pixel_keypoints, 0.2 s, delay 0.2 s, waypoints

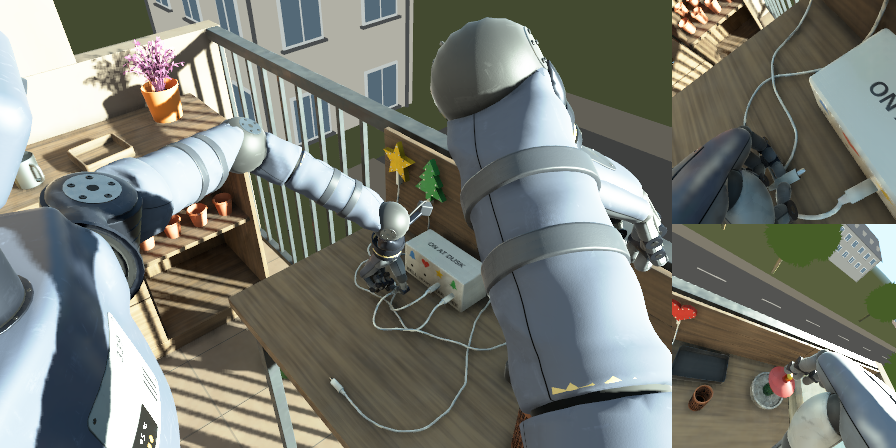R 213 29 494, 8 79 61, 98 -18 12, 96, tips 15 -12 123, 21 106 124, 4 106 125, -13 107 122, -28 104 102. L 135 153 1151, 39 87 29, 53 4 -85, 0, tips 18 -37 105, 19 -56 107, 7 -45 63, -10 -43 56, -22 -41 51. Base. Camera 1638, -7 -79 -61

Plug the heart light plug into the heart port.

R756375500 L550527513573598512567597512t503483490i504517489m500501501r500501500l500500500 B500500500
